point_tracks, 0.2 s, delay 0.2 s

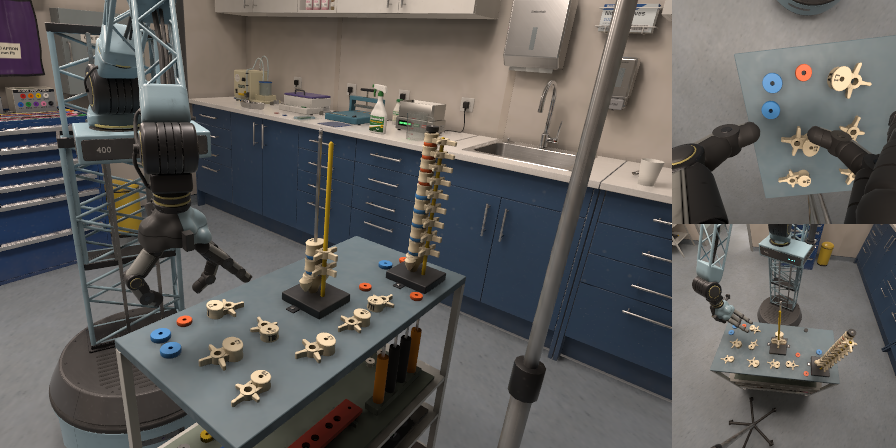R -293 129 835, -10 90 42, 76 -21 62, 56, tips 0 -41 164, 30 124 157, 0 39 165, -30 125 157. Camera 557, 6 -93 -36
0: (173.6, 235.0, 0.785)
1: (156.6, 299.1, 0.812)
2: (196.5, 286.6, 0.859)
3: (0.000, -0.041, 0.164)
4: (0.030, 0.124, 0.157)
5: (0.000, 0.039, 0.165)
6: (-0.030, 0.125, 0.157)

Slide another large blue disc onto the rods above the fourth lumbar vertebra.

0: (163.0, 268.1, 0.792)
1: (147.3, 332.5, 0.814)
2: (188.1, 319.3, 0.859)
3: (0.000, -0.040, 0.163)
4: (0.030, 0.124, 0.158)
5: (0.000, 0.038, 0.165)
6: (-0.030, 0.124, 0.157)
